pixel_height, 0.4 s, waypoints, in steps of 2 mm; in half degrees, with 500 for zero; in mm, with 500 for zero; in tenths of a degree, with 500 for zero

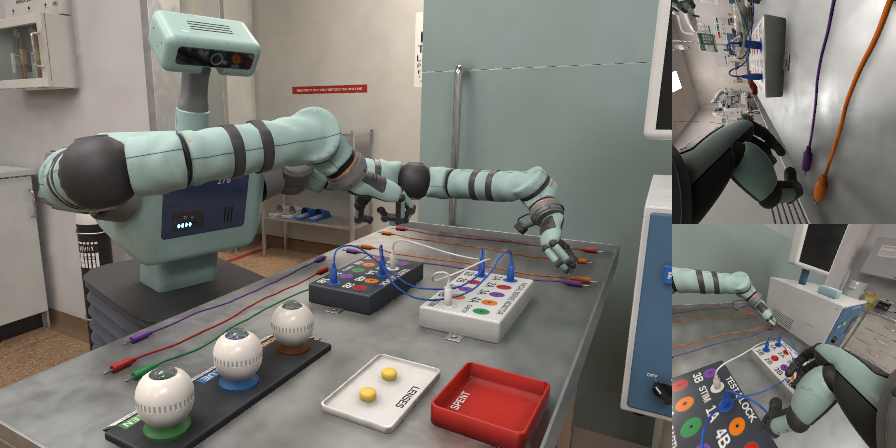R 78 185 847, 6 87 50, 99 0 -13, 21, tips 14 16 90, 14 62 91, 5 37 62. L 454 302 960, 56 74 -37, 56 0 83, 10, tips 14 -23 91, 15 -56 91, 6 -37 62. Base. Camera 1194, 0 21 98, 100 0 0

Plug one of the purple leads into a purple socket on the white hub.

R383223504500500500501t500499500i500500500m500500500 L574283432493498490499t500500500i500500500m500500500 B500500500
